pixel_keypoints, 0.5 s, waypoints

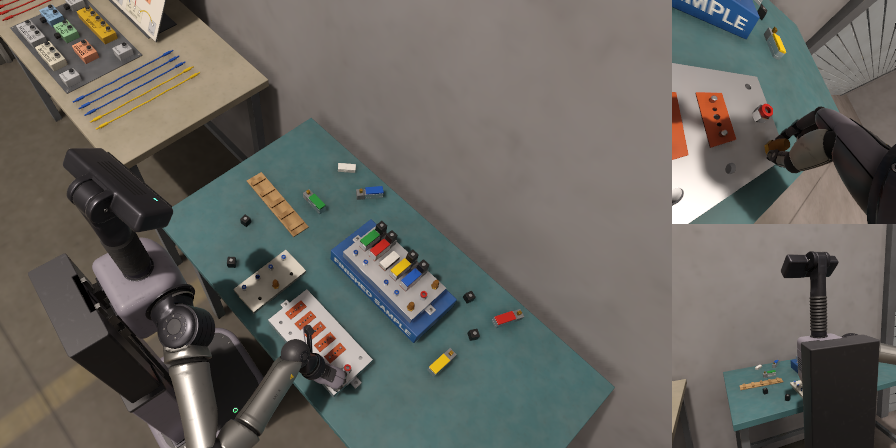R -6 416 1411, -3 50 86, 95 29 -13, 5, tips 12 27 104, 13 52 106, 6 38 52, -9 36 47. Base. Camera 2323, 4 -51 -86

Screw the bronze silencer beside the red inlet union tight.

R498713501490730499503733501t500495500i500505500m500499501r500500500 B500500500
